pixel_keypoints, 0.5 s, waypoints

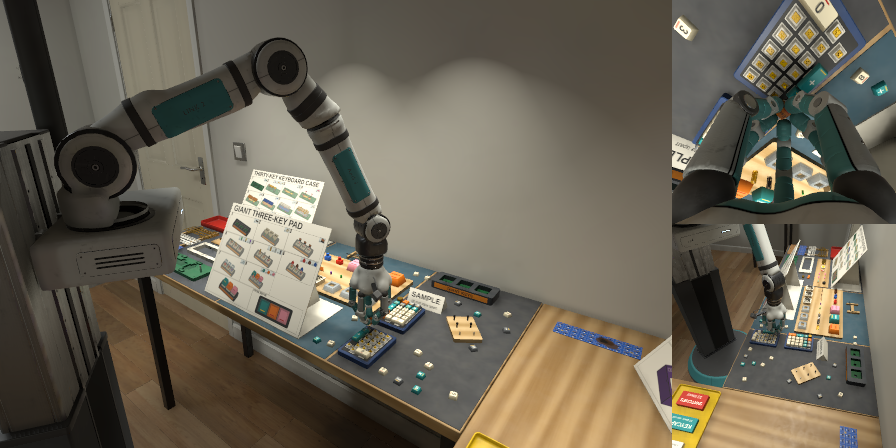R 89 240 1046, 2 94 34, -63 -26 73, 14, tips 0 -15 146, 14 -4 146, 9 12 146, -9 13 146, -15 -5 146. Base. Camera 644, -2 -94 -34

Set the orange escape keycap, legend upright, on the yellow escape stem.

R539582497542646502534641494t500500500i501500500m500499500r500499500l500500500
